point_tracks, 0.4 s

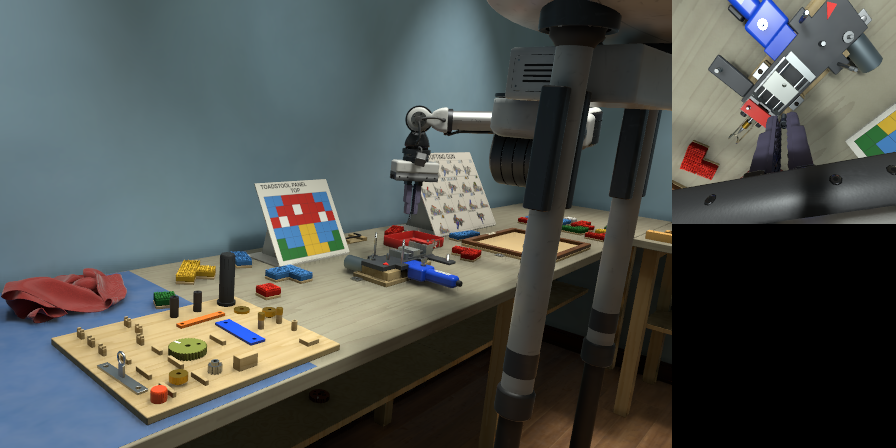R 189 -38 1403, -7 98 19, -97 -3 -23, 8. Base. Camera 397, 7 -98 -20
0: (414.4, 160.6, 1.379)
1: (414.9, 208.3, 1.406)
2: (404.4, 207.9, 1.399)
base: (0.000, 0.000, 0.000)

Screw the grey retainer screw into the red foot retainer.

0: (420.6, 171.6, 1.425)
1: (419.5, 217.4, 1.452)
2: (412.5, 217.3, 1.446)
